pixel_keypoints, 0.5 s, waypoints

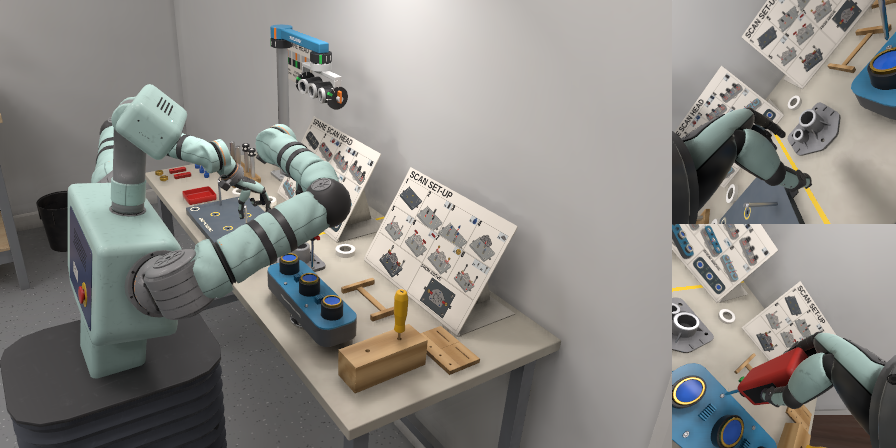R -56 -44 1549, 2 92 40, 83 -24 50, 36, tips 14 13 105, 17 62 105, 3 62 105. L -223 -31 1759, -2 89 46, -91 18 -38, 40, tips 13 -3 105, 13 -75 105, 6 -37 62. Base. Camera 1746, 1 -89 -46

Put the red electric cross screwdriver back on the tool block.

R474407503469480505483475500t500528493i500482495m501490497 L417422500409485501427479499t500499500i500500500m500500500 B500500500
